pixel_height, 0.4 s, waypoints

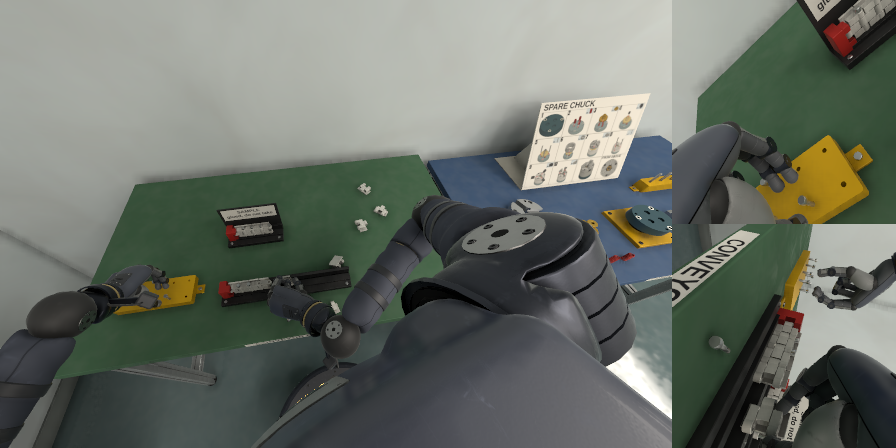R -122 588 249, -14 48 86, -99 -4 -14, 11, tips 15 28 125, 15 64 126, 7 44 67, -10 42 59, -22 41 54. L -431 584 220, -5 100 1, 16 2 -99, 26, tips 15 -26 125, 24 -67 125, 6 -67 125, -10 -41 66, -21 -39 59. Base. Head -39 54. Camera 650, 0 81 59, 100 0 0

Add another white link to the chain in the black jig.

R287280057500500500489t501505499i501495498m500500499r500500499l501500500 L158293066500500500501t501500499i500500500r500500500l500500500 E501500
